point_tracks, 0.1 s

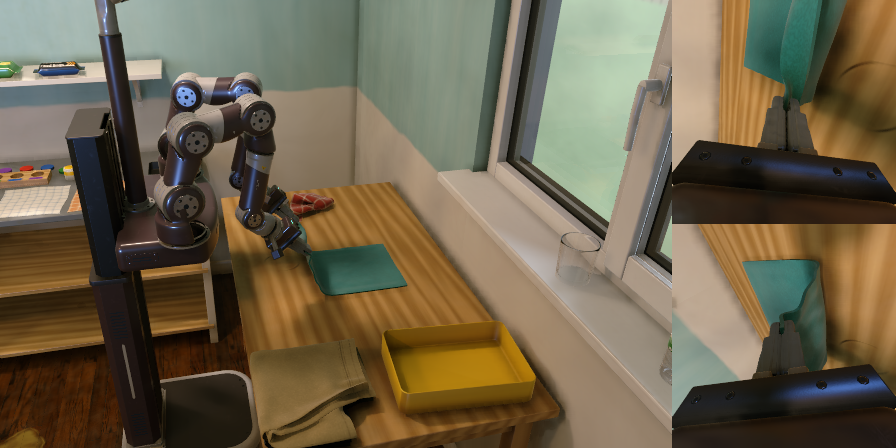R -88 73 1736, 63 43 64, -71 65 26, 3. L -136 -13 1939, 71 59 37, -68 72 16, 6. Base. Camera 1074, 1 -87 -49
0: (275.9, 230.7, 1.658)
1: (307.5, 245.8, 1.732)
2: (301.8, 251.0, 1.739)
10: (264.6, 196.3, 1.894)
11: (290.0, 221.9, 1.941)
12: (295.4, 216.0, 1.937)
base: (0.000, 0.000, 0.000)

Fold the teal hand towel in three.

0: (272.3, 234.3, 1.661)
1: (302.9, 250.3, 1.737)
2: (297.2, 255.2, 1.742)
10: (261.1, 199.8, 1.898)
11: (285.7, 226.1, 1.945)
12: (291.6, 220.1, 1.941)
